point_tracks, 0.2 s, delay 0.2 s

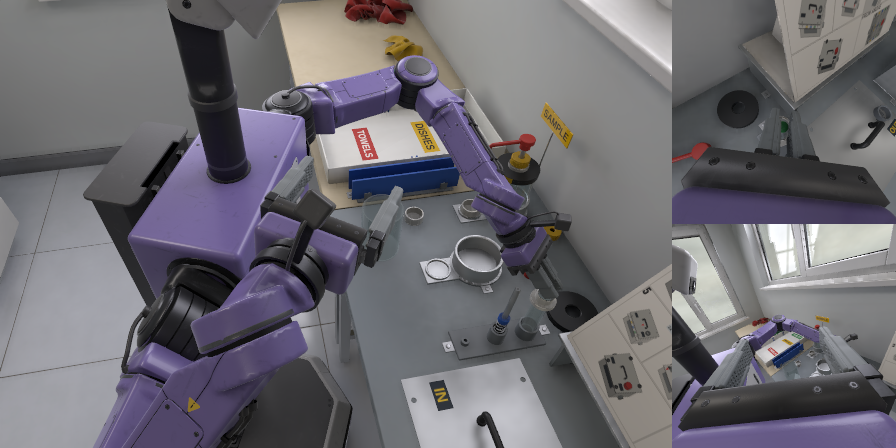R 13 -40 530, 40 -63 67, 91 34 -22, 94. L 417 124 945, 57 79 22, -60 59 -54, 15. Base. Camera 962, 0 -67 -74
0: (298.1, 261.1, 0.450)
1: (300.3, 169.6, 0.543)
2: (396.6, 203.4, 0.518)
10: (519.8, 238.7, 0.919)
11: (546.9, 293.0, 0.935)
12: (553.4, 281.3, 0.954)
base: (0.000, 0.000, 0.000)

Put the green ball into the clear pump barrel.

0: (297.7, 261.1, 0.450)
1: (299.9, 169.5, 0.543)
2: (396.2, 203.3, 0.518)
10: (519.4, 239.8, 0.922)
11: (546.9, 293.3, 0.940)
12: (552.7, 282.7, 0.957)
